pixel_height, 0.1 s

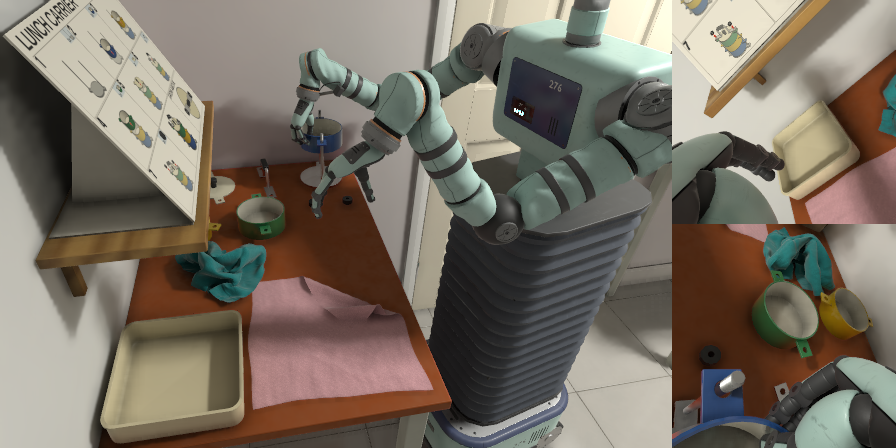R -75 601 1209, 19 96 22, -68 29 -68, 0, tips 13 34 104, 19 44 105, 4 47 104. L 18 447 666, -1 100 -1, 92 1 39, 81, tips 13 10 103, 18 -89 104, 3 -90 105. Base. Camera 753, 1 59 80, 100 -1 0

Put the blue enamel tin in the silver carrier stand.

R307150120500500500500t503515494i498488494m500496499 L343202306 B500500500
